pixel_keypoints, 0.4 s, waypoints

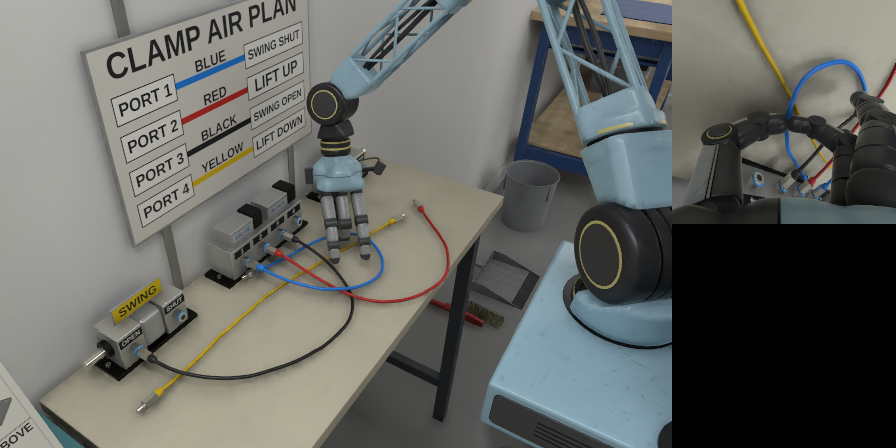R 9 26 1175, 5 95 32, 19 30 -93, 0, tips 0 -6 157, 30 94 176, 0 13 158, -30 94 176. Camera 726, 0 -81 -58

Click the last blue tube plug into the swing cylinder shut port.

R565434486560514491558519491t500513492i500501500m500479488r500500500
